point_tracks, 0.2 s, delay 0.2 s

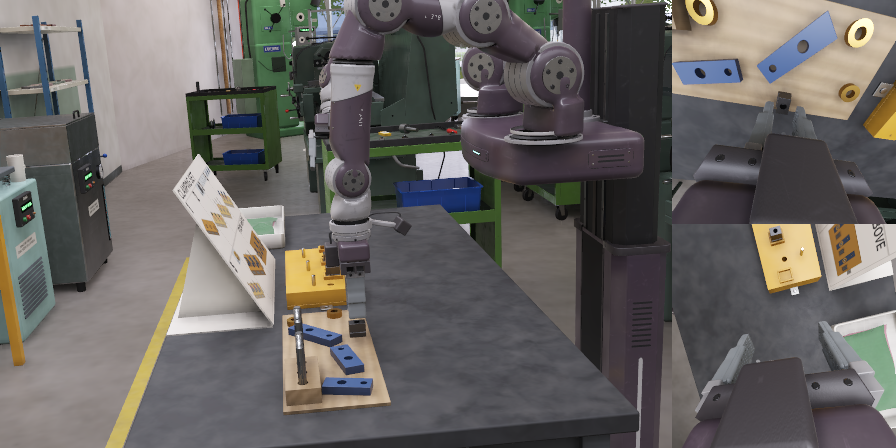R -3 -143 1843, 0 97 -26, -100 0 0, 94. L 34 140 1299, 7 97 24, -6 -24 97, 30. Base. Camera 506, -6 -97 -24
0: (333.8, 117.0, 1.874)
1: (357.3, 163.6, 1.843)
2: (309.9, 163.5, 1.843)
10: (350.7, 237.6, 1.270)
11: (353.9, 301.0, 1.323)
12: (356.5, 311.2, 1.274)
base: (0.000, 0.000, 0.000)

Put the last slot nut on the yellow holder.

0: (333.8, 117.0, 1.874)
1: (357.3, 163.5, 1.843)
2: (309.9, 163.4, 1.843)
10: (350.4, 244.4, 1.272)
11: (353.6, 307.4, 1.326)
12: (356.1, 317.8, 1.277)
